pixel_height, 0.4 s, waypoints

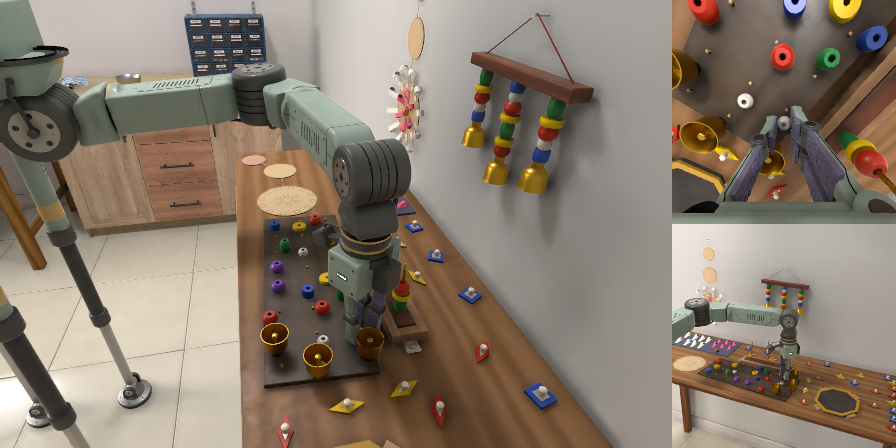R 41 437 402, 0 100 0, 69 0 72, 16. Base. Camera 468, 1 54 84, 100 -1 0

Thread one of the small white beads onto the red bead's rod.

R367288099500488500498 B500500500
